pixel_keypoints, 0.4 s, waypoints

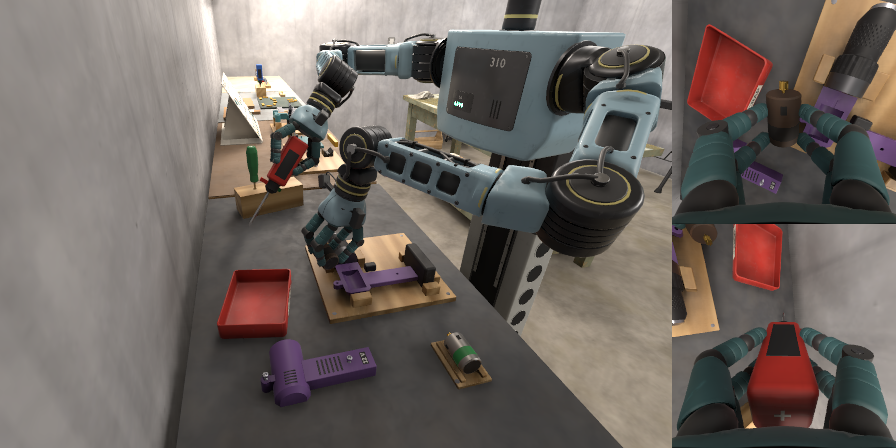R -111 -133 775, -52 85 3, -79 -47 -39, 33, tips 19 -25 130, 19 24 130, -19 24 130, -19 -27 130. L -16 54 676, -30 81 51, 82 -6 58, 28, tips 19 21 130, 19 -23 131, -19 -23 131, -19 22 130. Base. Camera 489, 1 -87 -49

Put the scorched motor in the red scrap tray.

R477338500457415497442401504t499526489i500461479m500461479r500540480 L490480516459545496448550493t500479492i500533484m500533484r500467483
